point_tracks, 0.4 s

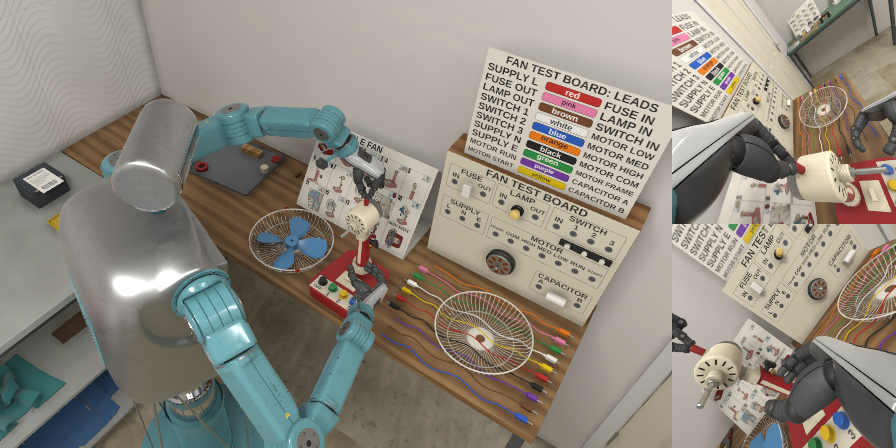R 64 116 1424, -39 -66 64, 87 -3 49, 37, tips 14 21 124, 21 73 125, 4 72 126. L 81 -76 1399, 0 69 72, -99 -11 10, 0, tips 15 -41 125, 16 -52 126, 7 -43 74. Base. Camera 1281, 2 -70 -71
0: (380.0, 302.2, 1.347)
1: (350.3, 268.3, 1.410)
2: (368.7, 266.7, 1.437)
3: (0.014, 0.021, 0.124)
4: (0.021, 0.073, 0.125)
5: (0.004, 0.072, 0.126)
10: (368.8, 156.8, 1.312)
11: (362.6, 192.8, 1.400)
12: (370.4, 193.7, 1.398)
13: (0.015, -0.041, 0.125)
14: (0.016, -0.052, 0.126)
15: (0.007, -0.043, 0.074)
base: (0.000, 0.000, 0.000)

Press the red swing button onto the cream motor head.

0: (380.2, 302.2, 1.347)
1: (350.4, 268.3, 1.410)
2: (369.0, 266.8, 1.438)
3: (0.015, 0.021, 0.125)
4: (0.021, 0.072, 0.125)
10: (369.0, 159.9, 1.320)
11: (362.6, 195.5, 1.408)
12: (370.3, 196.4, 1.406)
13: (0.018, -0.066, 0.112)
14: (0.022, -0.024, 0.113)
15: (0.007, -0.043, 0.069)
